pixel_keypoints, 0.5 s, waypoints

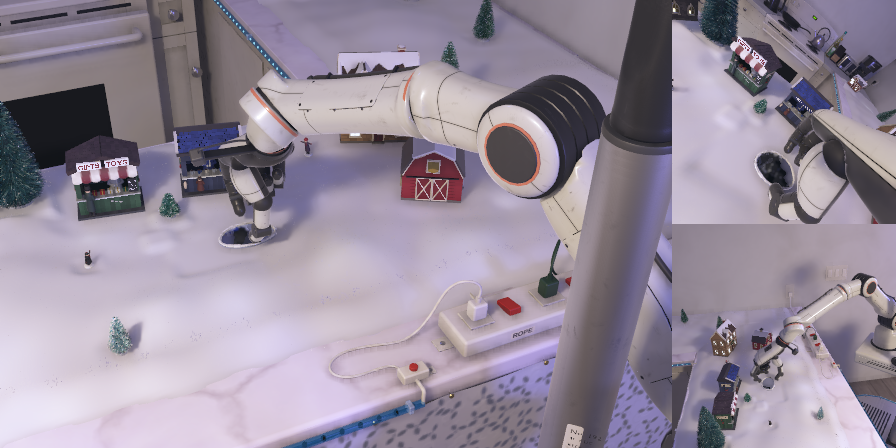R -141 -2 1373, 2 83 56, -38 -51 77, 38, tips 21 25 167, 22 108 168, 9 62 105, -14 57 93, -30 55 84. Camera 824, 0 -81 -58

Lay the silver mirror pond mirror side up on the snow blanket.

R406414508417524508406496508t500500500m500500499r500500499l500500500
